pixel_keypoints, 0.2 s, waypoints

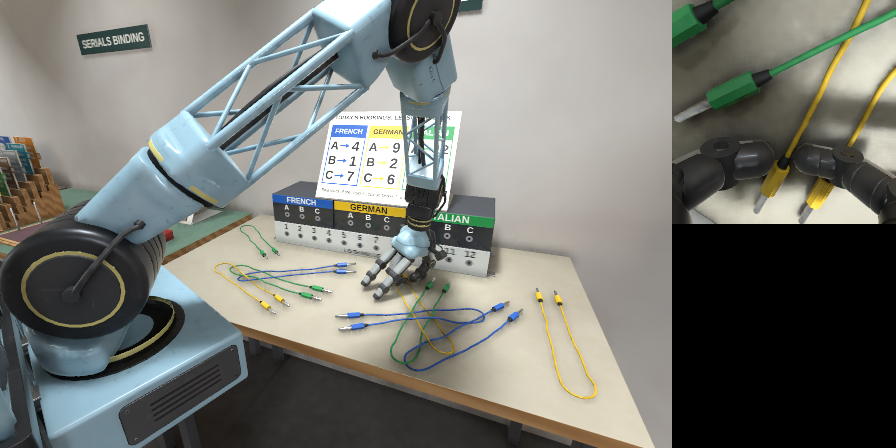R 205 164 945, -6 90 44, -89 16 -43, 14, tips 0 -19 157, 30 125 157, 0 18 160, -30 125 157. Base. Camera 501, -2 -93 -36

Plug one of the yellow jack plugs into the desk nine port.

R576530504573583502566585506t500503501i500499500m500495500r500499500 B500500500
